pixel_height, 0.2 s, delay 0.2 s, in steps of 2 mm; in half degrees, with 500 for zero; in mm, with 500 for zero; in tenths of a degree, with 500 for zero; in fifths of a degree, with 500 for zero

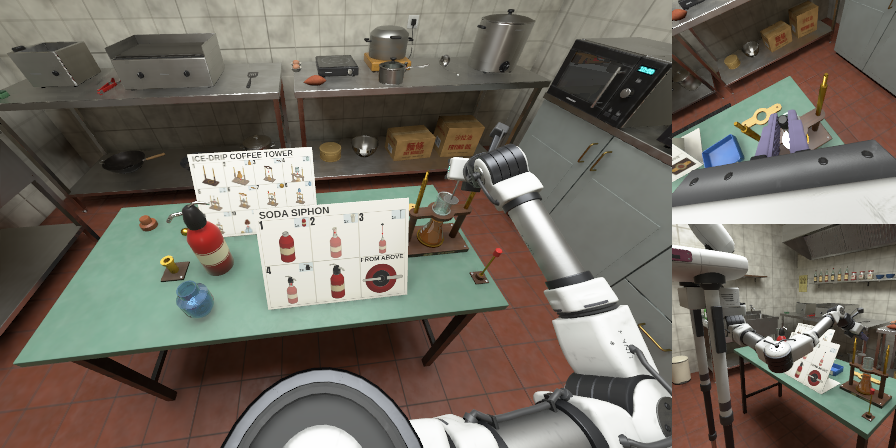R 328 382 556, 18 59 79, 97 -1 -22, 13. Base. Head -7 46. Camera 1475, 0 72 70, 100 0 0

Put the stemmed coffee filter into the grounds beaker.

R458165543501500500487 B500500500 E499500
